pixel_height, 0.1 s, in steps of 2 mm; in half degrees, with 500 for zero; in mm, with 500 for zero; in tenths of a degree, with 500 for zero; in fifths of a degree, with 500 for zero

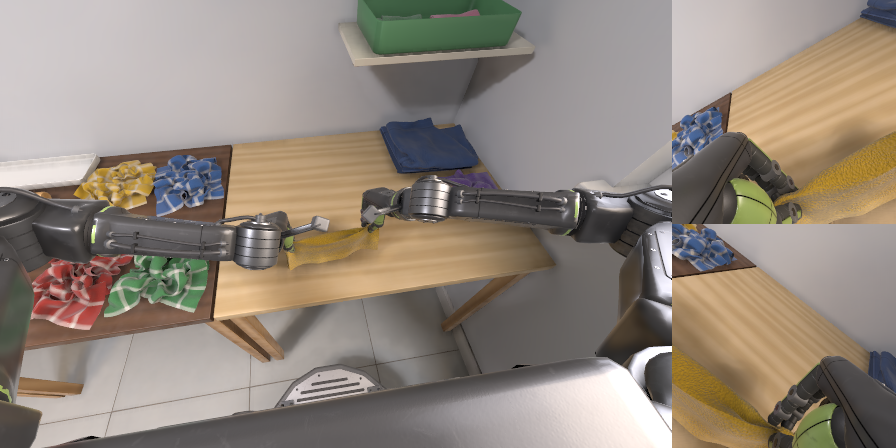R 78 529 385, -16 99 -2, -38 -5 93, 4, tips 12 31 124, 21 49 125, 4 52 125, -13 48 122, -28 49 110. L -109 530 325, 13 99 6, 28 2 -96, 0, tips 16 -35 125, 22 -50 126, 4 -49 125, -12 -47 122, -28 -49 109. Base. Head -8 54. Camera 1430, 0 81 59, 100 0 0

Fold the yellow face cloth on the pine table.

R367229450499504500496t506531488i498482491m500492496r500498499l500500500 L288248450500504500500t503468486i497519491m500507496r500499500l500500500 B500500500
